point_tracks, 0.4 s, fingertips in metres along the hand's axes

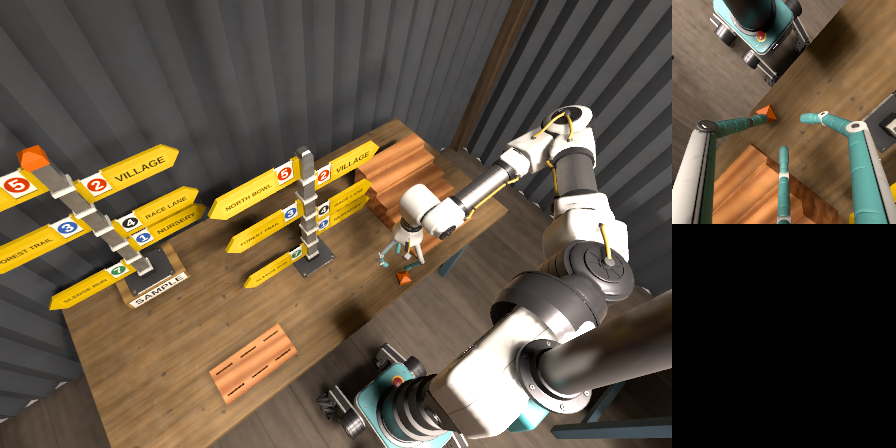R 190 115 1080, -4 57 82, -76 -55 34, 57, tips 0 -35 200, 31 17 200, -31 18 200. Base. Camera 1104, 3 -53 -84
0: (403.7, 239.5, 0.981)
1: (406.1, 267.1, 1.066)
2: (385.7, 252.7, 1.093)
3 thumb: (0.000, -0.035, 0.200)
4 index: (0.031, 0.017, 0.200)
5 middle: (-0.031, 0.018, 0.200)
base: (0.000, 0.000, 0.000)

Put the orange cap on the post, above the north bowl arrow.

0: (409.0, 253.8, 1.033)
1: (410.5, 278.5, 1.120)
2: (392.2, 263.1, 1.148)
